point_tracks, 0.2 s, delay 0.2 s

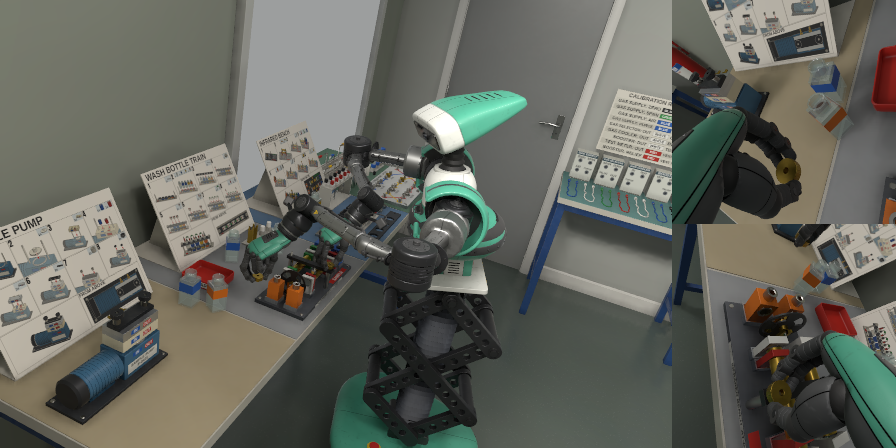R -17 116 1629, -17 89 42, -87 7 -49, 17, tips 15 31 124, 24 65 125, 6 63 125, -9 41 57, -21 41 51. L -199 131 1423, -17 90 41, 92 -1 40, 18, tips 15 -29 124, 23 -63 125, 6 -63 125, -11 -43 56, -22 -42 51. Base. Camera 882, 17 -89 -42
0: (336.3, 226.3, 1.578)
1: (334.9, 262.2, 1.638)
2: (323.7, 263.5, 1.619)
3: (0.015, 0.031, 0.124)
4: (0.024, 0.065, 0.125)
5: (0.006, 0.063, 0.125)
6: (-0.009, 0.041, 0.057)
7: (-0.021, 0.041, 0.051)
10: (262.3, 232.6, 1.374)
11: (264.3, 274.0, 1.431)
12: (249.7, 274.8, 1.416)
13: (0.015, -0.029, 0.124)
14: (0.023, -0.063, 0.125)
15: (0.006, -0.063, 0.125)
16: (-0.011, -0.043, 0.056)
17: (-0.022, -0.042, 0.051)
base: (0.000, 0.000, 0.000)

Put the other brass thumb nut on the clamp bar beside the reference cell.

0: (336.4, 226.4, 1.575)
1: (333.1, 264.2, 1.623)
2: (325.8, 261.7, 1.629)
3: (0.016, 0.042, 0.120)
4: (0.023, 0.058, 0.123)
5: (0.006, 0.059, 0.123)
6: (-0.011, 0.042, 0.056)
10: (262.2, 232.7, 1.373)
11: (261.3, 274.2, 1.428)
12: (252.5, 274.7, 1.418)
13: (0.017, -0.052, 0.116)
14: (0.022, -0.049, 0.120)
15: (0.006, -0.053, 0.121)
17: (-0.022, -0.042, 0.050)
